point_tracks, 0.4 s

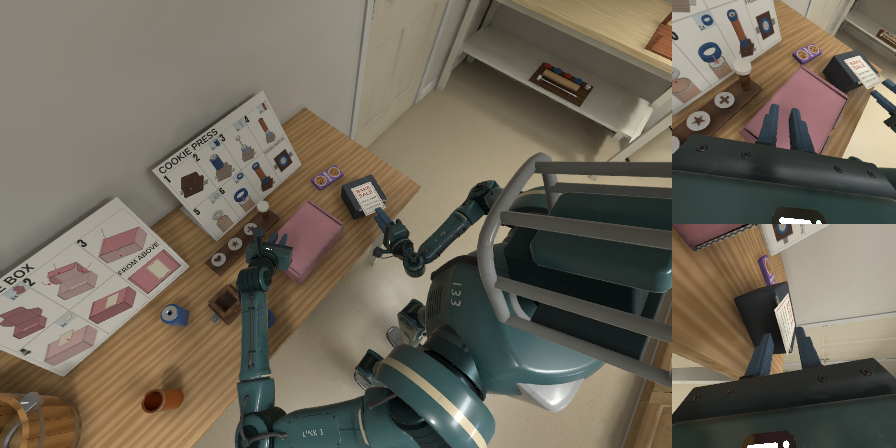R 141 -29 1052, -43 -72 54, -3 -59 -81, 32. L -160 40 913, 12 -43 90, 98 17 -5, 16. Base. Camera 1002, 5 -45 -89
0: (397.4, 241.6, 0.987)
1: (377.2, 218.9, 1.073)
2: (378.4, 209.2, 1.031)
10: (265.7, 259.0, 0.806)
11: (285.1, 238.0, 0.912)
12: (272.8, 235.8, 0.914)
base: (0.000, 0.000, 0.000)

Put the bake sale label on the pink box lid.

0: (394.8, 237.8, 0.995)
1: (374.9, 215.6, 1.082)
2: (376.0, 205.8, 1.040)
10: (265.7, 258.9, 0.806)
11: (285.1, 237.9, 0.912)
12: (272.8, 235.7, 0.914)
